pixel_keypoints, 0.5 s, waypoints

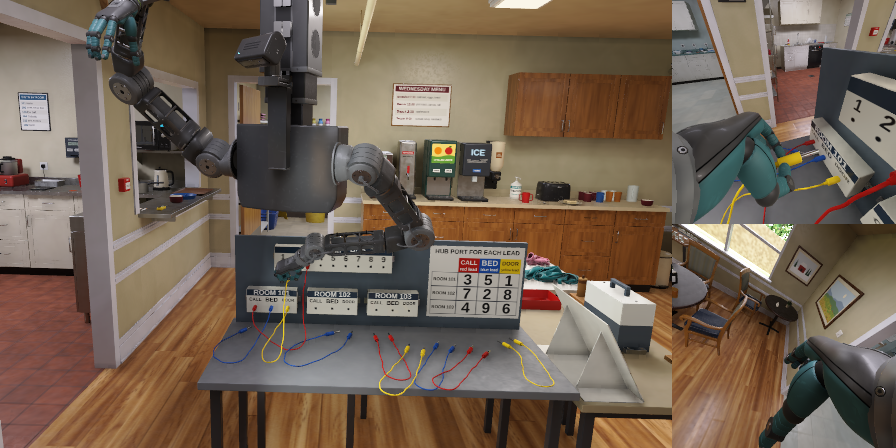R -501 -386 1154, -2 98 19, -26 18 -95, 96, tips 15 -12 123, 21 106 124, 4 106 125, -13 107 122. L -179 211 1842, -2 76 65, 100 3 0, 2, tips 18 -35 107, 18 -58 109, 7 -45 63, -10 -43 56. Base. Camera 812, 3 -98 -19

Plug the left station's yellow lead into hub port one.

R282169500 L443532541446565539443565539t502477485i505522484m500501501r500500500
